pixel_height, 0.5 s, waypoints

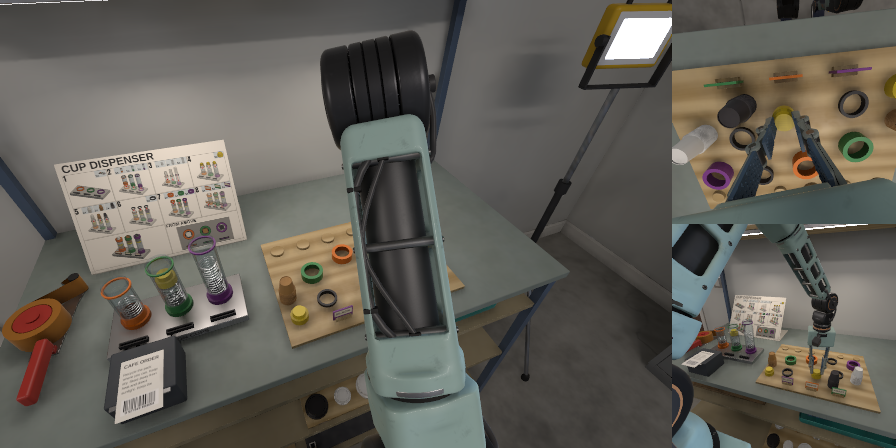R 93 628 555, 0 100 -1, -86 0 -51, 30. Base. Camera 691, 0 65 76, 100 0 0

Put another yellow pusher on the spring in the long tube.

R357248142500500500491 B500500500
